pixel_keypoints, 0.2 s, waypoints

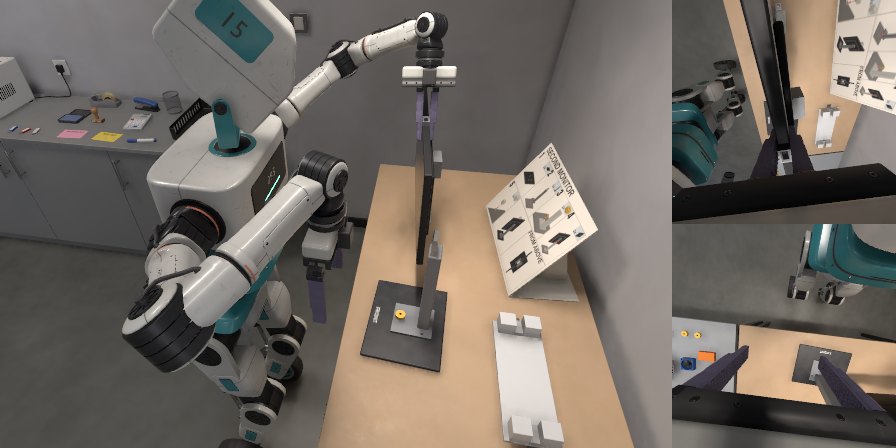R -14 121 823, 2 76 65, 22 -63 74, 128. L 229 -229 1113, 0 96 29, 99 4 -13, 18. Base. Camera 965, -2 -76 -65

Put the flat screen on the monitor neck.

R488524500481639500500553500 L578301430579379432570378431 B500500500
